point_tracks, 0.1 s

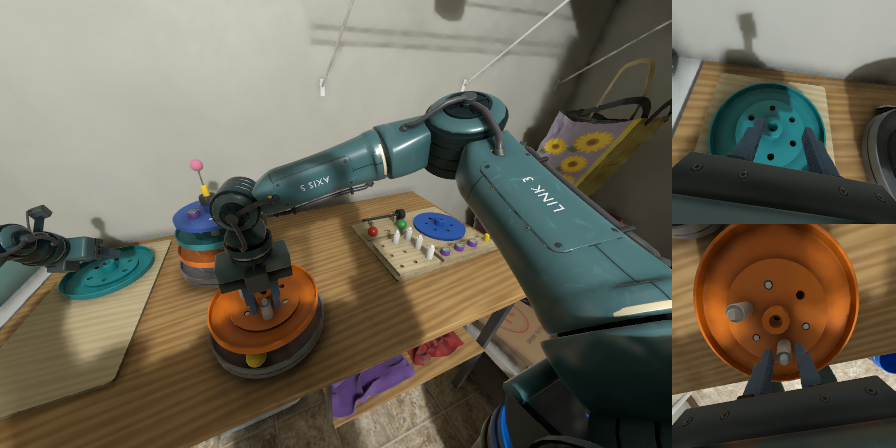R -133 149 419, 0 85 53, 93 -20 31, 30. L -614 82 587, -16 23 96, 97 -12 20, 52. Base. Camera 463, 0 -84 -54
0: (251.3, 252.6, 0.355)
1: (250.0, 306.6, 0.411)
2: (277.6, 298.4, 0.427)
10: (52.4, 249.2, 0.471)
11: (116.4, 252.4, 0.594)
12: (84.0, 256.6, 0.580)
base: (0.000, 0.000, 0.000)

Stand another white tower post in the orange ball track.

0: (251.5, 252.7, 0.355)
1: (248.4, 307.0, 0.410)
2: (279.1, 297.9, 0.428)
10: (52.4, 249.1, 0.471)
11: (116.4, 252.3, 0.593)
12: (84.0, 256.5, 0.579)
